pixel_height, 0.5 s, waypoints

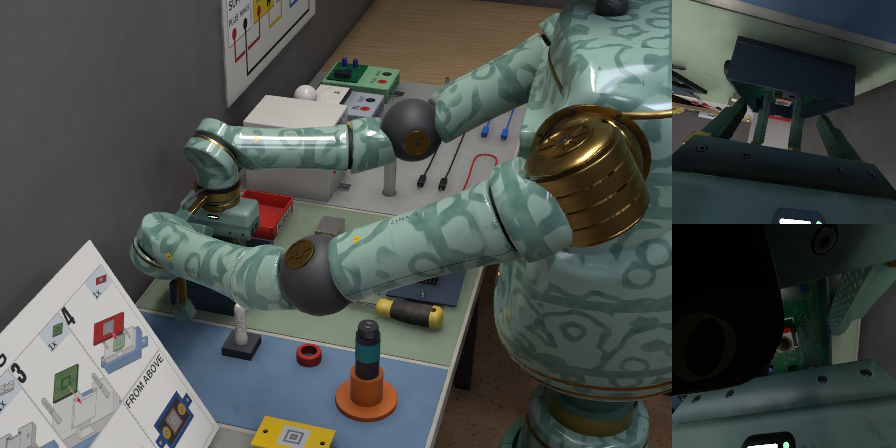R -171 871 1285, 0 100 0, -96 0 29, 36. L -180 846 1261, 22 63 75, -96 -2 29, 97. Base. Camera 900, 0 52 85, 100 -1 0

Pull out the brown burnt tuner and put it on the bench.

R222265031501499501464 L215268043497500499499 B500500500
